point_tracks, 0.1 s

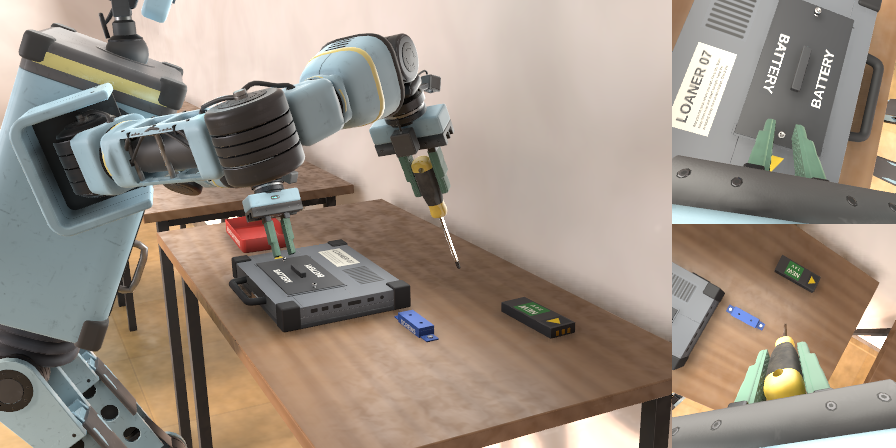R 146 -59 1259, 35 83 44, 87 -11 -48, 33. L -107 53 1684, 25 96 -15, -89 16 -43, 22. Base. Camera 584, -5 -96 -28
0: (405.5, 115.4, 1.207)
1: (414.2, 187.0, 1.272)
2: (446.0, 182.4, 1.246)
10: (269.0, 193.2, 1.702)
11: (273.3, 250.6, 1.675)
12: (291.9, 247.1, 1.693)
base: (0.000, 0.000, 0.000)

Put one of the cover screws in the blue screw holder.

0: (405.4, 115.3, 1.207)
1: (423.8, 185.5, 1.264)
2: (436.0, 183.7, 1.254)
10: (269.6, 195.5, 1.704)
11: (273.9, 252.9, 1.677)
12: (292.5, 249.3, 1.694)
